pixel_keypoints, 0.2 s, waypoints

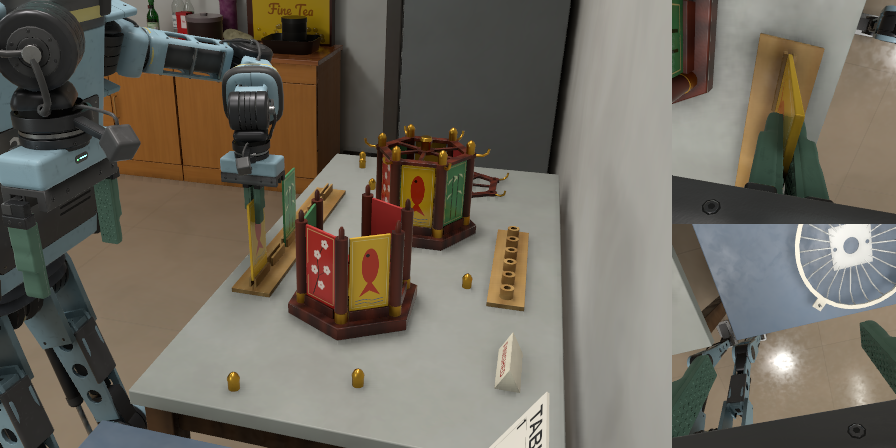R -260 32 694, 0 91 41, -29 40 -87, 110. L -155 -15 1334, 1 91 41, -96 -11 26, 4. Base. Camera 690, 0 -91 -42

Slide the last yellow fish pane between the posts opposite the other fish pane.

R220373499277505499198590499 L425349497424440494433439501 B500500500
